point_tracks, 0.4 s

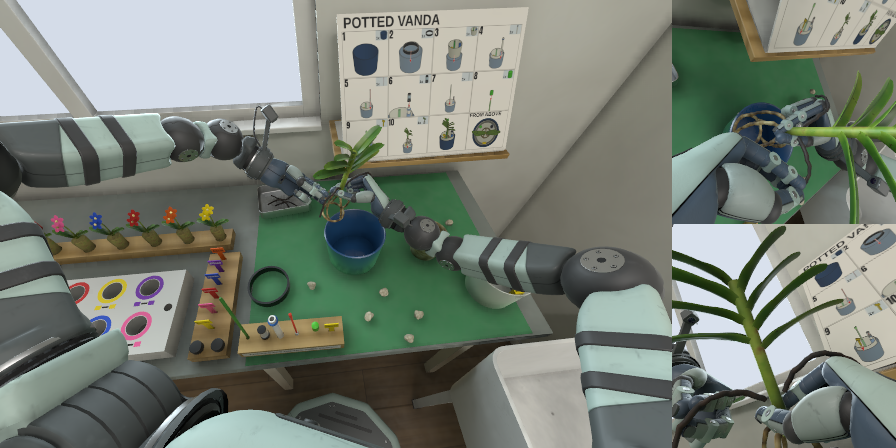R -1 -73 580, -100 2 7, 0 -95 31, 0, tips 21 33 105, 15 39 104, 5 38 53, -9 37 47. L -29 -54 519, 78 55 -29, -28 -9 -95, 0, tips 12 -36 103, 20 -42 105, 5 -47 106, -9 -34 55. Base. Head 15 51. Camera 1445, 0 -62 -78
0: (390.8, 187.3, 0.572)
1: (334.6, 193.3, 0.577)
2: (334.6, 184.8, 0.583)
3: (0.021, 0.033, 0.105)
4: (0.015, 0.039, 0.104)
5: (0.005, 0.038, 0.053)
6: (-0.009, 0.037, 0.047)
10: (275.3, 164.7, 0.553)
11: (318.3, 194.0, 0.509)
12: (321.8, 196.0, 0.528)
13: (0.012, -0.036, 0.103)
14: (0.020, -0.042, 0.105)
15: (0.005, -0.047, 0.106)
16: (-0.009, -0.034, 0.055)
base: (0.000, 0.000, 0.000)
head: (0.255, 0.895)

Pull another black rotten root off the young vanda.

0: (391.0, 187.1, 0.572)
1: (334.8, 193.1, 0.577)
2: (334.8, 184.6, 0.583)
3: (0.018, 0.045, 0.101)
4: (0.017, 0.027, 0.098)
6: (-0.008, 0.036, 0.047)
10: (274.7, 164.4, 0.550)
11: (317.8, 193.8, 0.506)
12: (321.4, 195.9, 0.525)
13: (0.013, -0.037, 0.103)
14: (0.019, -0.039, 0.104)
15: (0.005, -0.043, 0.104)
16: (-0.009, -0.034, 0.051)
